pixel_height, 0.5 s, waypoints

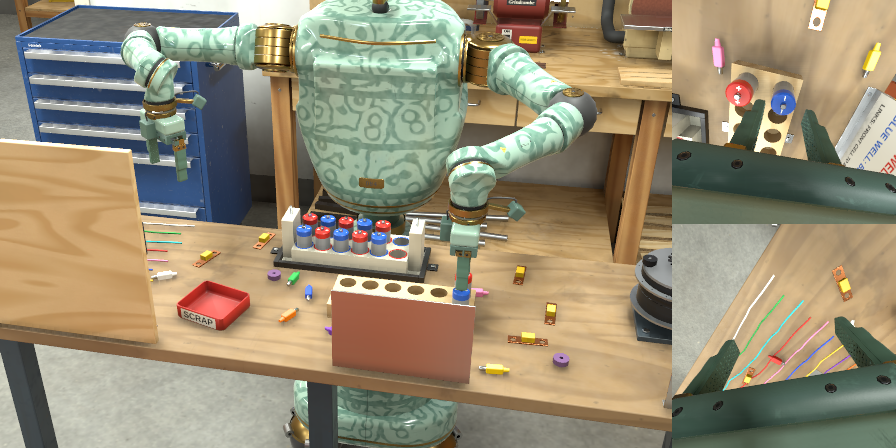R -371 739 1597, 0 100 0, 63 0 -77, 110. L 222 804 1251, 0 100 0, -22 0 -98, 43. Base. Camera 917, -1 49 87, 100 1 0

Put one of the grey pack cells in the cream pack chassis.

R167165178 L460291077500500500500 B500500500
